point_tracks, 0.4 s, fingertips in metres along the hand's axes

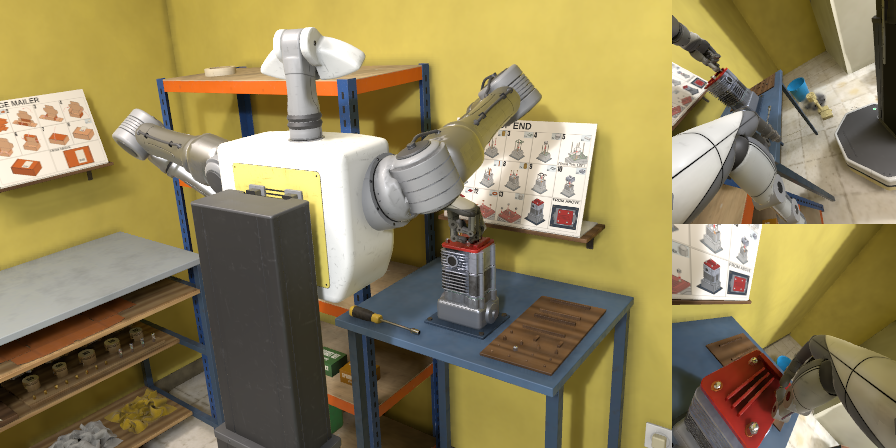R 335 46 1624, 18 94 27, 90 -5 -43, 0, tips 18 41 122, 20 60 124, 7 47 73, -11 44 65. L -135 178 1748, 8 95 31, -93 -4 36, 74, tips 9 10 133, 16 -112 134, 6 -47 81, -11 -43 72. Base. Camera 817, -8 -95 -31
0: (460.4, 196.0, 1.592)
1: (462.8, 241.3, 1.629)
2: (470.5, 240.9, 1.620)
3 thumb: (0.018, 0.041, 0.122)
4 index: (0.020, 0.060, 0.124)
5 middle: (0.007, 0.047, 0.073)
6 ring: (-0.011, 0.044, 0.065)
10: (281.1, 247.0, 1.710)
11: (270.3, 286.6, 1.765)
12: (301.2, 289.3, 1.731)
13 thumb: (0.009, 0.010, 0.133)
14 index: (0.016, -0.112, 0.134)
15 middle: (0.006, -0.047, 0.081)
16 ring: (-0.011, -0.043, 0.072)
base: (0.000, 0.000, 0.000)

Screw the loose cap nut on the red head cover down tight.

0: (460.0, 196.6, 1.595)
1: (464.6, 240.7, 1.636)
2: (468.5, 242.5, 1.617)
3 thumb: (0.019, 0.052, 0.118)
4 index: (0.021, 0.050, 0.119)
5 middle: (0.007, 0.048, 0.070)
6 ring: (-0.011, 0.046, 0.062)
10: (281.1, 247.1, 1.710)
11: (270.3, 286.6, 1.765)
12: (301.3, 289.4, 1.731)
14 index: (0.017, -0.113, 0.134)
